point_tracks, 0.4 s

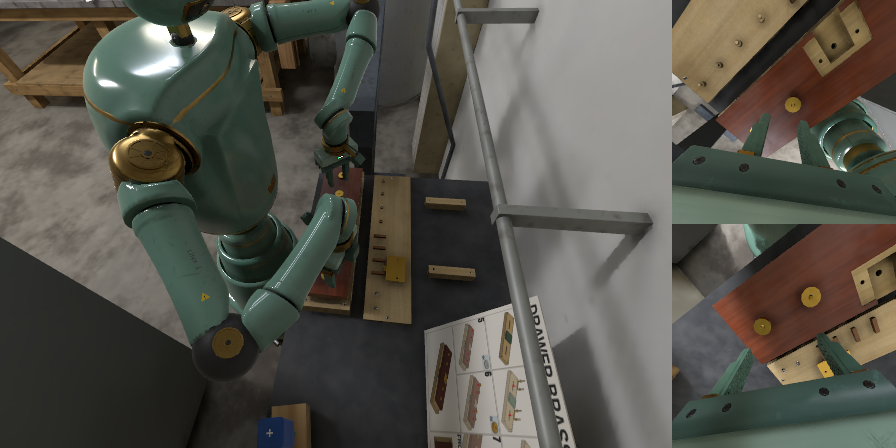R 10 104 779, 6 57 82, 44 -75 49, 88. L 6 -131 932, 6 57 82, -87 43 -24, 38. Base. Camera 811, -6 -57 -82
0: (336.5, 239.5, 0.681)
1: (329.3, 284.1, 0.752)
2: (348.4, 248.0, 0.806)
10: (334.7, 146.8, 0.834)
11: (328.5, 182.3, 0.925)
12: (345.7, 174.3, 0.939)
base: (0.000, 0.000, 0.000)

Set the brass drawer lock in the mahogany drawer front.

0: (381.5, 230.9, 0.700)
1: (374.9, 276.7, 0.768)
2: (382.0, 239.5, 0.828)
10: (333.4, 115.9, 0.829)
11: (327.2, 154.5, 0.920)
12: (344.6, 147.0, 0.934)
